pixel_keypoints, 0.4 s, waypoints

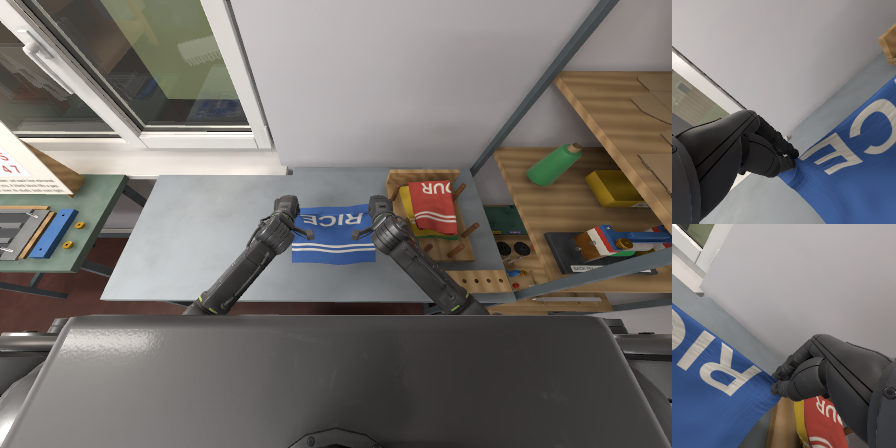R 114 -41 709, 0 15 99, 0 -99 15, 0, tips 12 30 106, 19 41 105, 6 42 105, -8 36 47, -18 35 43. L -128 -41 710, 0 15 99, 0 99 -15, 0, tips 11 -32 105, 21 -38 104, 2 -41 105, -9 -36 47, -18 -35 43. Base. Head 0 62. Camera 760, 0 -47 -88

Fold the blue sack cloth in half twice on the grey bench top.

R550480332540477367540466356t503523491i499491496m498491495r500499501l501499500 L442480333453477367453466357t504479491i495508497m502508495r500500500l500500500 B500500500
